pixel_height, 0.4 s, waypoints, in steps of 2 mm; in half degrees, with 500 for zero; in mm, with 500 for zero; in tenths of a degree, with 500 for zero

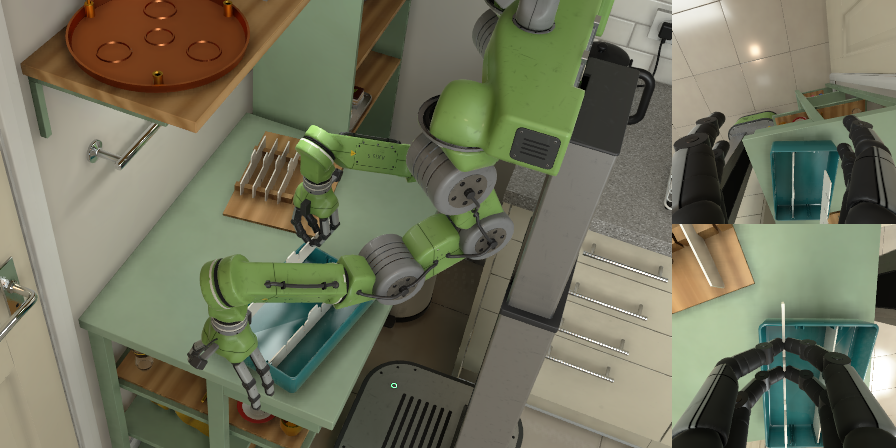R 59 1385 1315, 2 100 0, 85 -2 -53, 0, tips 18 -6 145, 18 6 146, -18 6 146, -18 -6 145. L -88 1297 883, 0 100 1, -80 0 60, 126, tips 18 74 147, 18 -74 147, -18 -74 147, -18 74 147. Base. Camera 2269, 5 71 70, 100 -8 0

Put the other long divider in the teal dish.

R314251441499504500500t500527481i500460469m500460469r500538471 L230372486500500499500 B500500500
